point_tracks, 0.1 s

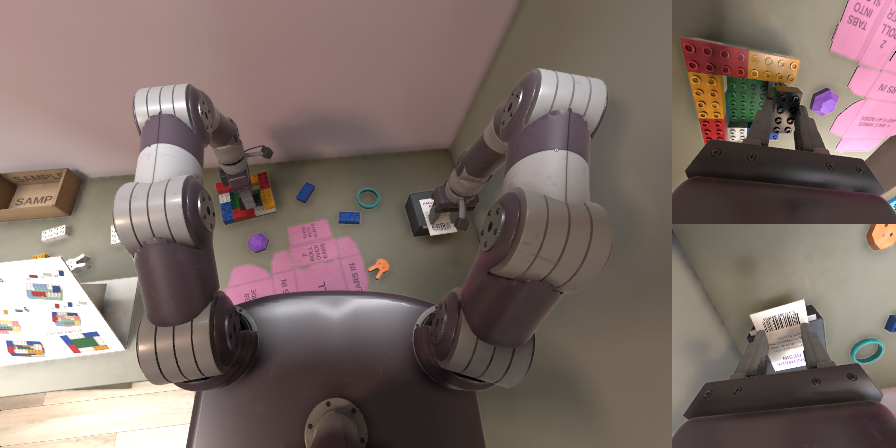R 289 -17 846, 0 45 89, -100 5 -3, 46. L -249 -71 899, 7 63 78, 28 73 -62, 32. Base. Head 0 63. Camera 848, 0 -45 -89
0: (457.0, 192.7, 0.739)
1: (453.7, 216.0, 0.847)
2: (429.5, 217.3, 0.845)
10: (235.1, 166.3, 0.806)
11: (249.4, 204.7, 0.883)
12: (247.4, 192.3, 0.915)
base: (0.000, 0.000, 0.000)
head: (-0.001, 1.099)

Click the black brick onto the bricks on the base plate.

0: (457.1, 192.7, 0.739)
1: (453.7, 216.1, 0.847)
2: (429.5, 217.3, 0.845)
10: (235.2, 168.0, 0.812)
11: (248.7, 202.1, 0.898)
12: (247.9, 197.2, 0.911)
